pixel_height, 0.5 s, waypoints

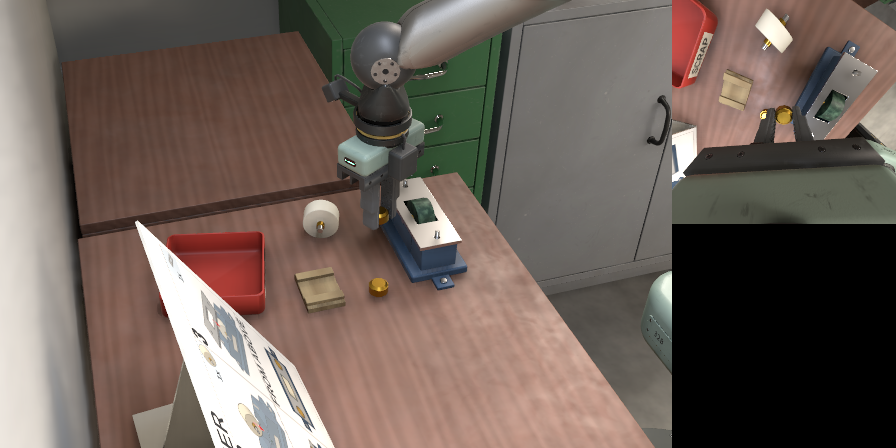R 56 687 905, 1 100 0, 69 -1 72, 23. Camera 774, 0 61 79, 100 0 0

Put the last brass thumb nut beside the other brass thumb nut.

R363251020500505500477
